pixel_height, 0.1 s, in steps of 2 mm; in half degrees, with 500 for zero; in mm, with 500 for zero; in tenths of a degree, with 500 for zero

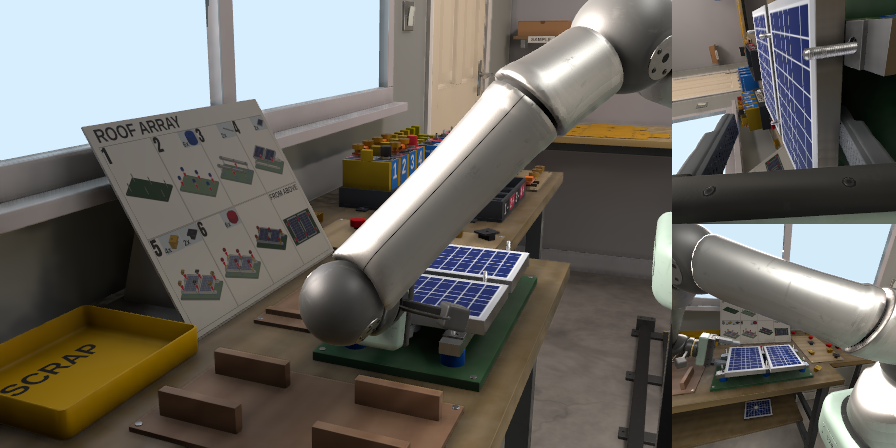R 91 296 815, 39 26 88, -11 97 -24, 81. Base. Camera 1197, 0 26 97, 100 1 0

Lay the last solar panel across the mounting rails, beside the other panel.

R412288450500500500513 B500500500
